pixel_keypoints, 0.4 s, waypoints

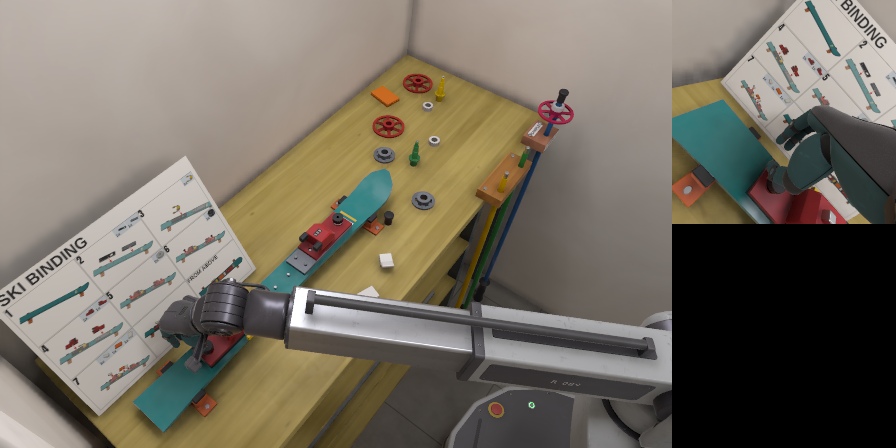R -280 228 1014, 0 61 79, -90 -34 26, 28, tips 19 28 121, 24 72 123, 7 72 123, -8 32 78, -18 32 70. Base. Camera 1019, 0 -61 -79

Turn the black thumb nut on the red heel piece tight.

R337624507363677506340660507t493499500i500499500r500499499l500500500 B500500500
